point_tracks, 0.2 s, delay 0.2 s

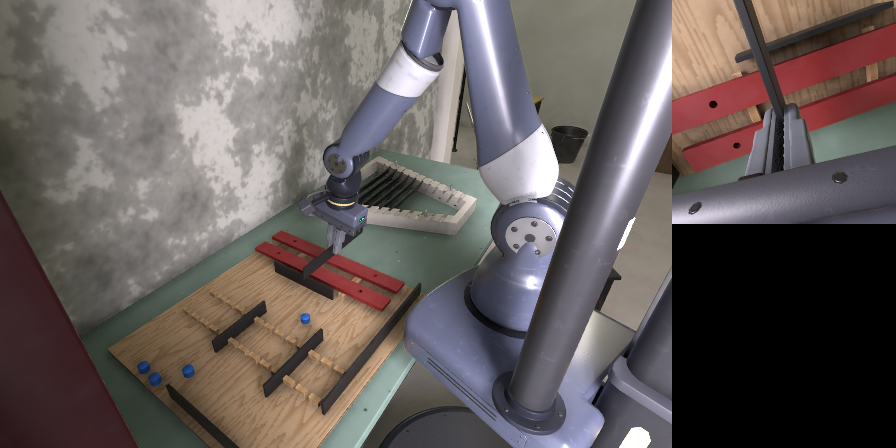R -3 49 860, -10 78 61, -79 -44 43, 5. Base. Camera 615, -3 -85 -53
0: (339.4, 200.8, 0.787)
1: (338.0, 247.7, 0.855)
2: (329.2, 242.6, 0.866)
base: (0.000, 0.000, 0.000)

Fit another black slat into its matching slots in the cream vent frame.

0: (369.0, 183.6, 0.852)
1: (362.3, 226.6, 0.925)
2: (355.6, 222.5, 0.933)
